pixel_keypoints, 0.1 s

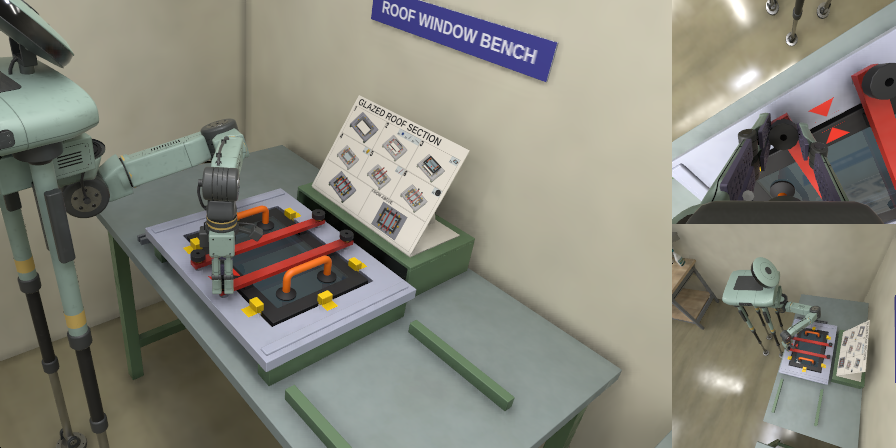R -253 126 1307, -9 84 53, -14 -54 83, 33. Base. Camera 953, 8 -84 -53

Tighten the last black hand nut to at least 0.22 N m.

R386516500385591502390573498 B500500500
